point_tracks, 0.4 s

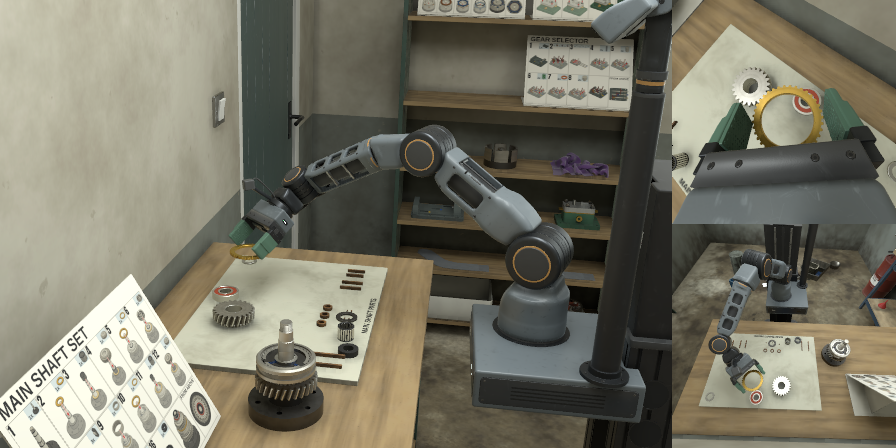R -200 46 1777, -64 73 -25, -62 -28 74, 89. Base. Camera 793, 2 -94 -34
0: (281.7, 205.0, 1.807)
1: (260.3, 250.3, 1.737)
2: (234.8, 236.0, 1.817)
base: (0.000, 0.000, 0.000)

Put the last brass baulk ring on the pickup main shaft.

0: (284.9, 199.4, 1.706)
1: (271.7, 248.2, 1.632)
2: (238.3, 236.6, 1.691)
